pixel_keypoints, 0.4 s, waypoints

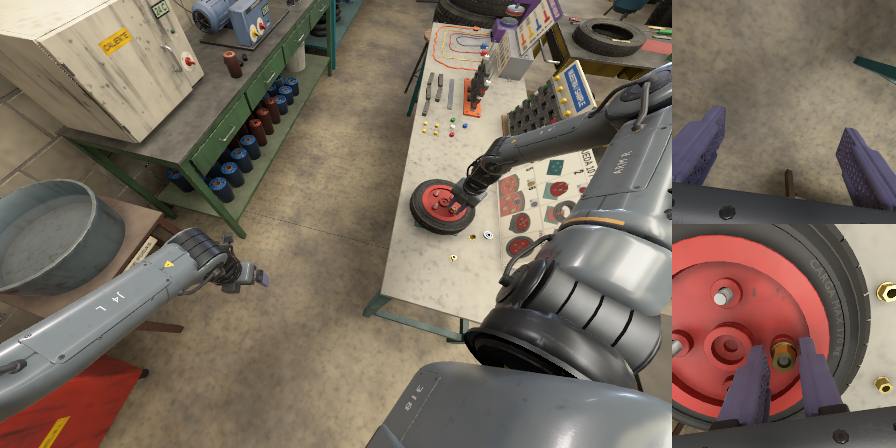R 452 -61 851, 0 47 88, 67 66 -35, 27. L -257 170 655, 3 45 89, 100 -3 -1, 94. Base. Camera 818, 0 -47 -88

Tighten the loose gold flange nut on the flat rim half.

R634446500611476489623473511 B500500500
